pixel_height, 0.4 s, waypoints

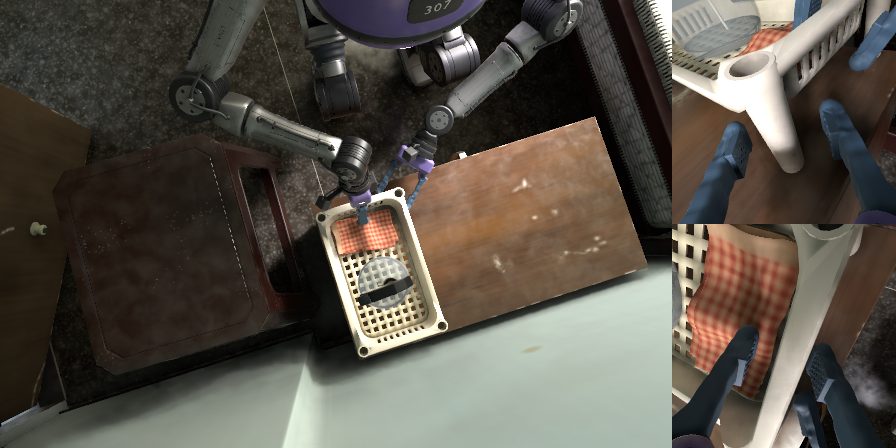R 63 1149 110, 12 91 -39, -28 40 87, 44. L 150 1184 142, -46 31 -83, -88 0 48, 60. Camera 1220, 1 100 6, 100 -1 0

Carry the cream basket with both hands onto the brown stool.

R358208072500500500460 L393197036500499500463
